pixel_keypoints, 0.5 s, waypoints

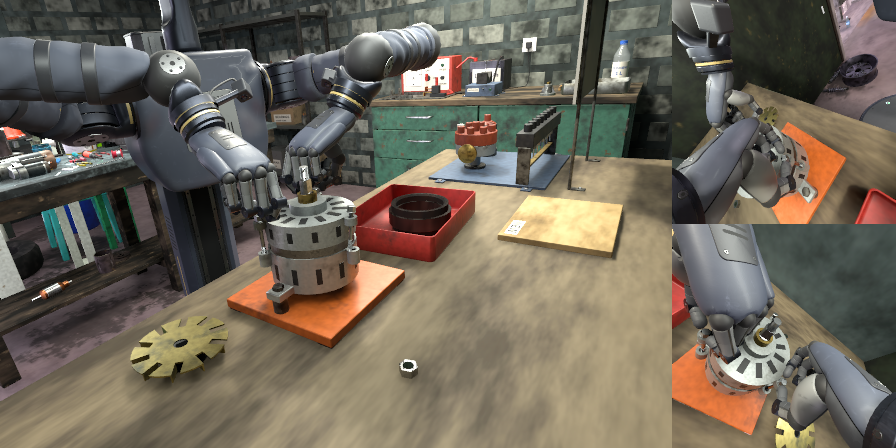R -109 -1 582, 9 92 37, 80 16 -58, 5, tips 18 32 107, 18 62 108, 6 44 74, -10 41 66, -21 40 59. L -32 -47 675, 9 92 37, 87 -25 42, 5, tips 18 -32 107, 18 -62 108, 6 -44 75, -10 -40 67, -21 -39 60. Camera 345, -9 -92 -37

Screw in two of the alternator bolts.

R407368501417496497427498503t499502500i500497500m500500500r500500500l500500500 L472342500485454498474458502t499498500i500503500m500500499r500500499l500501500
